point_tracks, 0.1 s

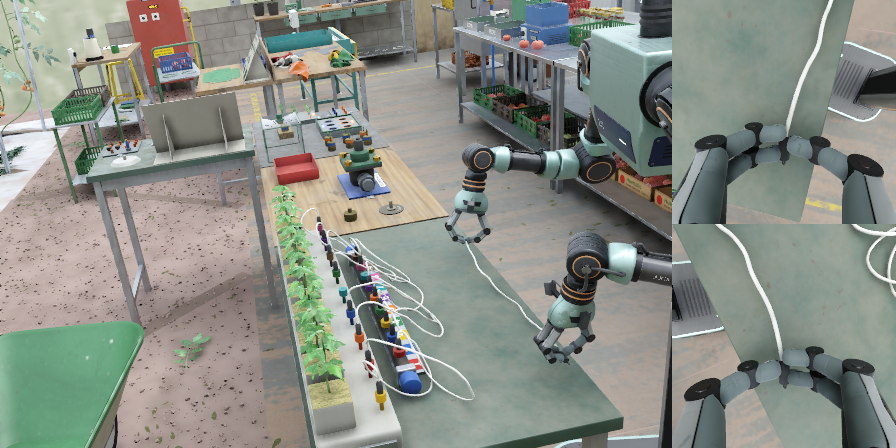R 350 52 1795, -10 97 24, -98 -14 14, 2, tips 0 -11 129, 12 6 131, -12 10 130. L 439 260 1295, -3 86 51, 96 -12 26, 2, tips 0 11 129, 12 -6 131, -12 -10 130. Base. Camera 843, -12 -91 -40
0: (470.5, 199.1, 1.766)
1: (467.9, 242.7, 1.794)
2: (459.6, 241.5, 1.797)
3: (0.000, -0.011, 0.129)
4: (0.012, 0.006, 0.131)
5: (-0.012, 0.010, 0.130)
10: (572.3, 306.9, 1.234)
11: (564.0, 354.5, 1.298)
12: (554.3, 356.4, 1.292)
13: (0.000, 0.011, 0.129)
14: (0.012, -0.006, 0.131)
15: (-0.012, -0.010, 0.130)
base: (0.000, 0.000, 0.000)

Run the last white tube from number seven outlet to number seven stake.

0: (463.4, 194.8, 1.759)
1: (453.2, 238.9, 1.765)
2: (446.1, 236.6, 1.771)
3: (0.000, 0.010, 0.113)
4: (0.012, -0.013, 0.118)
5: (-0.012, -0.009, 0.118)
10: (558.0, 296.8, 1.228)
11: (539.5, 338.0, 1.307)
12: (531.3, 339.8, 1.300)
13: (0.000, -0.010, 0.113)
14: (0.012, 0.013, 0.118)
15: (-0.012, 0.009, 0.119)
